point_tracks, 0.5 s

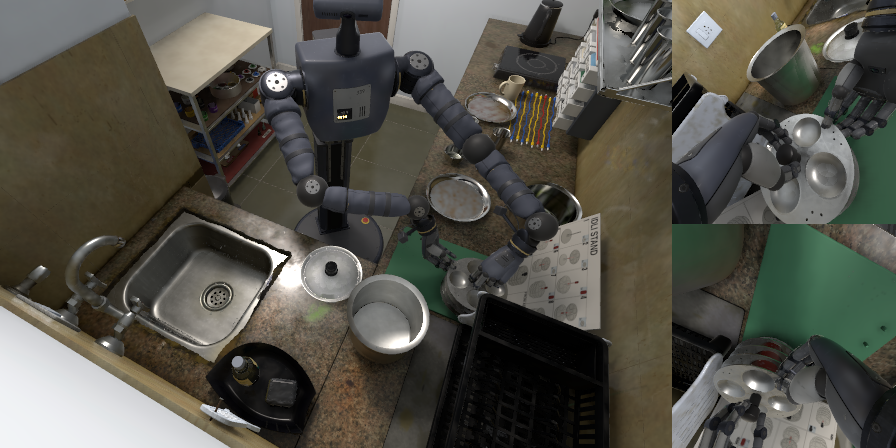R 356 134 1035, 74 64 -20, -17 47 87, 0, tips 15 41 123, 20 52 124, 3 53 124, -13 53 121, -28 52 109. L 423 158 976, -1 58 81, 82 -46 34, 27, tips 21 -26 124, 25 -69 125, 4 -68 125, -10 -42 56, -22 -42 51. Base. Camera 1028, 1 -59 -81
0: (419.3, 241.0, 1.058)
1: (451.5, 265.1, 1.026)
2: (448.5, 267.3, 1.043)
3: (0.015, 0.041, 0.123)
4: (0.020, 0.052, 0.124)
5: (0.003, 0.053, 0.124)
6: (-0.013, 0.053, 0.121)
7: (-0.028, 0.052, 0.109)
10: (496.6, 256.7, 0.879)
11: (485.4, 273.1, 0.984)
12: (474.5, 281.5, 0.968)
13: (0.021, -0.026, 0.124)
14: (0.025, -0.069, 0.125)
15: (0.004, -0.068, 0.125)
16: (-0.010, -0.042, 0.056)
17: (-0.022, -0.042, 0.051)
base: (0.000, 0.000, 0.000)

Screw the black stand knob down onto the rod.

0: (419.2, 241.0, 1.057)
1: (451.6, 265.1, 1.025)
2: (448.5, 267.4, 1.043)
3: (0.020, 0.076, 0.104)
4: (0.019, 0.029, 0.112)
5: (0.005, 0.038, 0.114)
6: (-0.012, 0.046, 0.118)
10: (496.5, 256.0, 0.880)
11: (479.9, 267.1, 0.996)
12: (479.9, 286.5, 0.959)
13: (0.016, -0.017, 0.124)
14: (0.024, -0.076, 0.125)
15: (0.006, -0.079, 0.125)
16: (-0.010, -0.042, 0.062)
17: (-0.020, -0.039, 0.056)
